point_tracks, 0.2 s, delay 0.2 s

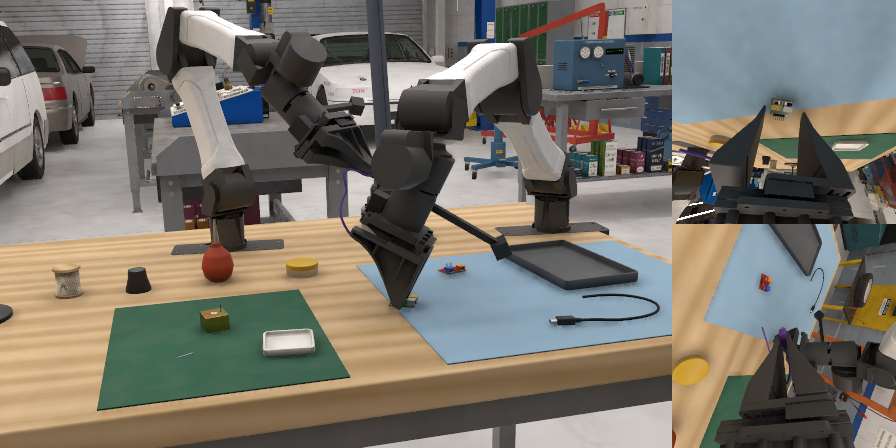R 56 -83 1127, 66 73 -21, 58 -66 -48, 8. L 90 95 996, -39 87 30, -28 20 -94, 46. Camera 341, -3 -97 -23
0: (320.4, 113.7, 1.152)
1: (366.3, 175.0, 1.133)
2: (377.4, 162.1, 1.120)
10: (440.5, 215.8, 0.960)
11: (397.3, 301.4, 0.965)
12: (406.8, 287.0, 1.027)

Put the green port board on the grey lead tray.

0: (320.4, 113.6, 1.152)
1: (367.2, 174.0, 1.132)
2: (376.6, 163.0, 1.121)
10: (441.2, 216.9, 0.962)
11: (398.5, 302.5, 0.968)
12: (407.9, 287.6, 1.030)
